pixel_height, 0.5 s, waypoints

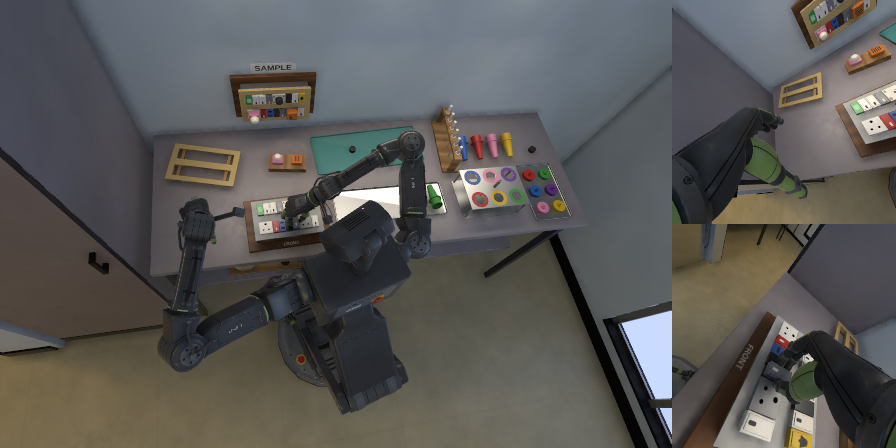R -2 1295 614, -2 100 0, -99 -2 -16, 17, tips 13 31 124, 23 63 125, 6 63 125, -10 43 55, -22 42 51. L -257 1072 488, 0 100 0, 41 0 -91, 96, tips 15 12 123, 21 -106 124, 4 -106 125, -13 -107 122, -28 -104 102. Base. Camera 1377, 10 90 42, 99 -11 0

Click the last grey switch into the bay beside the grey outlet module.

R295220080500500500516t501491500i500508500m500509500r500499502l500499503 L206222305500500500500 B500500500
